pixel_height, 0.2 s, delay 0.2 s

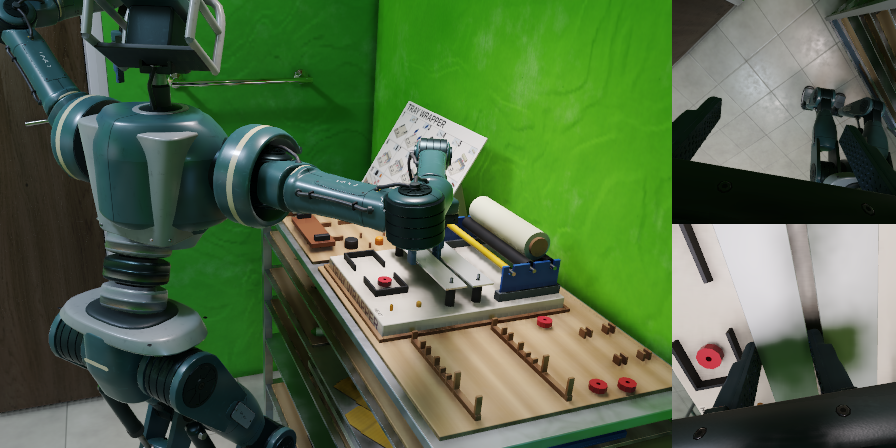R 190 553 1216, 0 100 0, 95 0 32, 43. L -498 312 1720, 0 100 0, 86 0 -52, 110. Base. Camera 640, 1 37 93, 100 -3 0

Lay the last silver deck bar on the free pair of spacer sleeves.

R423257084500500500489 L136079328 B500500500
